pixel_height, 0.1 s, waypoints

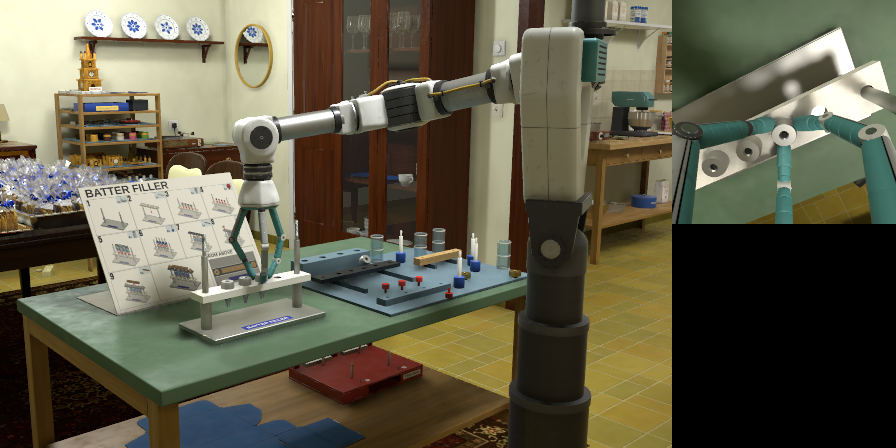R -156 406 1540, 2 100 -1, 97 -2 -26, 21, tips 0 -17 199, 14 8 199, -15 9 199. Base. Camera 507, 0 19 98, 100 0 0

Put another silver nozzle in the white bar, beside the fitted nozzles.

R260274102500500502507t500496500i503502500m497502500 B500500500
